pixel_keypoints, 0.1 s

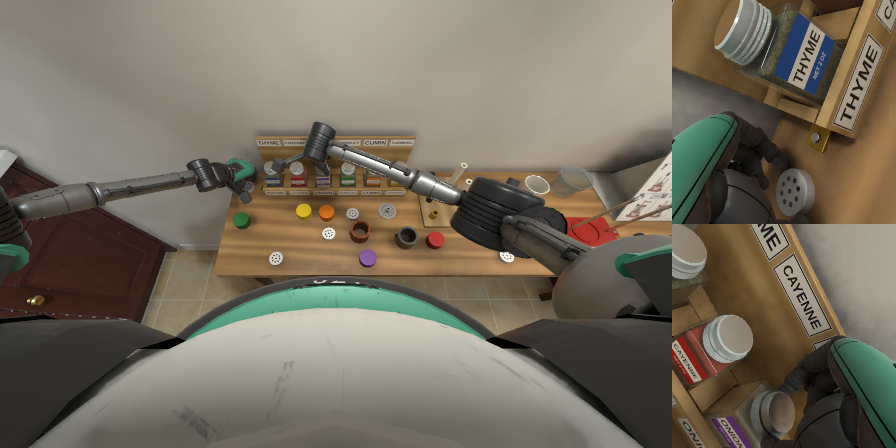R -38 -173 673, 23 36 90, -35 -84 42, 21, tips 13 22 124, 16 70 125, 7 45 63, -10 43 56, -22 42 50. L -297 -130 755, -24 30 92, -50 78 -38, 28, tips 14 -17 124, 15 -76 126, 6 -43 74, -10 -40 66, -21 -39 60. Base. Head 0 63. Camera 1434, 0 -44 -90

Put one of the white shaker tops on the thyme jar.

R473370502489422498483403504t500498500i500502500m500500500r500500500l500500500 L406415506409447510414439500t501489500i500513500m500500500r500501500l500500500 B500500500
